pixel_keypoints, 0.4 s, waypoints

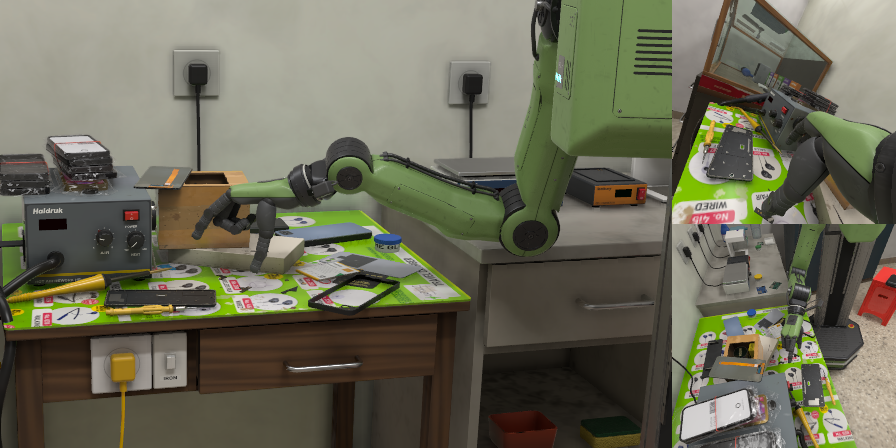R -163 36 1679, -45 87 18, -86 -48 16, 60, tips 15 -4 124, 15 97 125, 6 43 74, -10 40 66. Camera 527, 3 -97 -25

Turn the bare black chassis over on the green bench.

R387444498373568470332538488t500500500i500501500m500500500r500500500
